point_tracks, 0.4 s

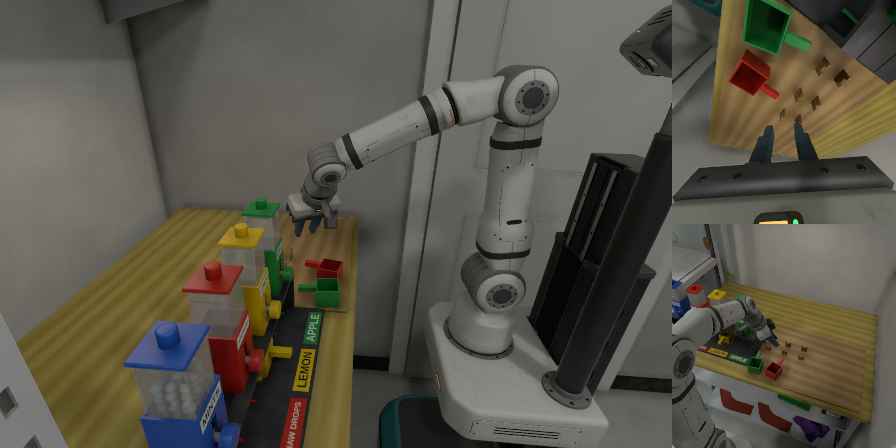R -75 14 858, -26 59 77, -88 19 -44, 28. Base. Camera 549, 2 -90 -43
0: (314.7, 197.2, 0.766)
1: (313.3, 226.7, 0.868)
2: (295.4, 230.6, 0.847)
base: (0.000, 0.000, 0.000)

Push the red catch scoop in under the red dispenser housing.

0: (304.0, 193.0, 0.783)
1: (312.1, 222.3, 0.885)
2: (293.0, 223.4, 0.877)
